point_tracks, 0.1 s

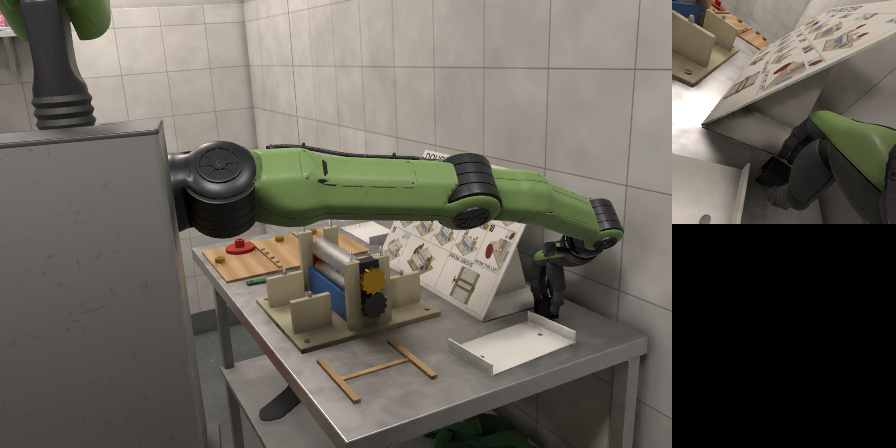R 405 147 1171, 4 93 36, -18 -35 92, 39, tips 15 20 124, 21 74 126, 4 74 125, -13 74 121. Base. Camera 533, -6 -96 -28
0: (551.1, 241.9, 1.127)
1: (553.7, 306.7, 1.144)
2: (538.3, 292.4, 1.198)
3: (0.015, 0.020, 0.124)
4: (0.021, 0.074, 0.126)
5: (0.004, 0.074, 0.125)
6: (-0.013, 0.074, 0.121)
base: (0.000, 0.000, 0.000)

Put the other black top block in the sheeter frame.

0: (551.2, 242.2, 1.127)
1: (552.3, 305.6, 1.149)
2: (539.7, 293.9, 1.193)
3: (0.015, 0.028, 0.124)
4: (0.021, 0.066, 0.125)
5: (0.004, 0.066, 0.125)
6: (-0.013, 0.067, 0.121)
